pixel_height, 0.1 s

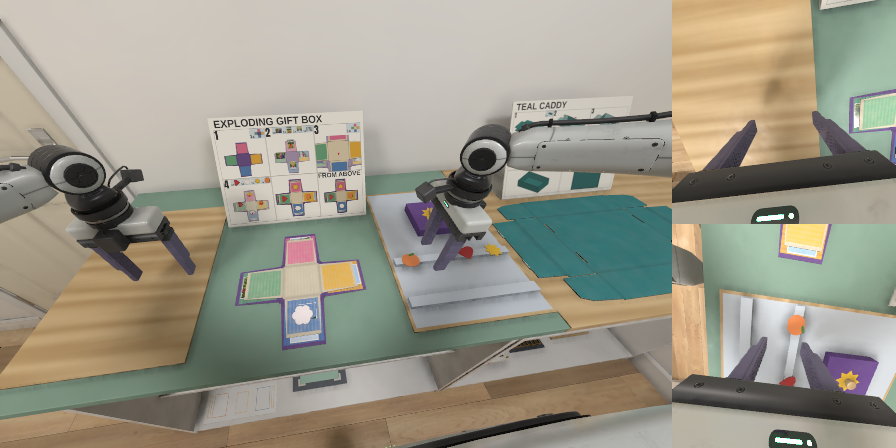R 227 431 337, -1 100 2, -13 -2 99, 62. L -385 442 294, 0 100 0, 99 0 14, 104. Base. Head -10 45. Camera 505, 0 71 71, 100 0 0

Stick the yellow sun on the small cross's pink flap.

R455247073500500499500 L162270064500500500500 B500500500
